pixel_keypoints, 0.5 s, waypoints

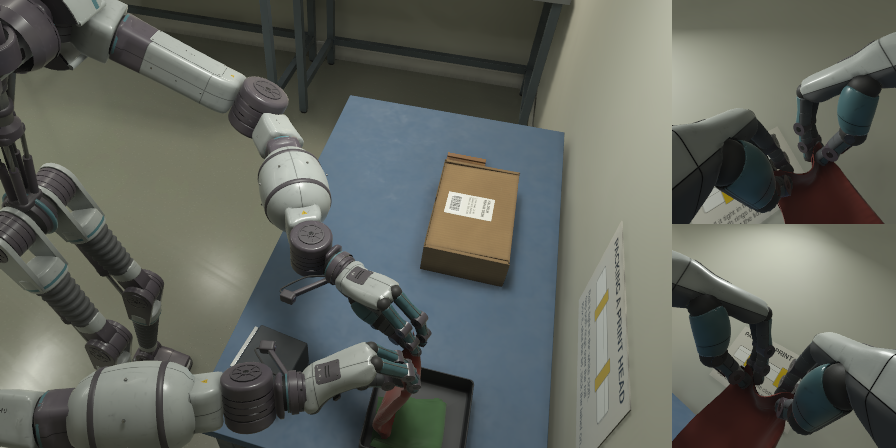R 108 258 941, 79 35 51, 61 -60 -53, 0, tips 23 57 150, 30 75 156, 5 70 156. L 127 207 988, 60 79 11, -47 24 85, 0, tips 23 -55 150, 30 -74 156, 6 -70 155. Base. Camera 1939, 0 -68 -74

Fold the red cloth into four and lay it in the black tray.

R519724518571749516579742516t502510496i500494498m501499499 L541609514579689511586688511t502489496i500506499m500501500 B500500500
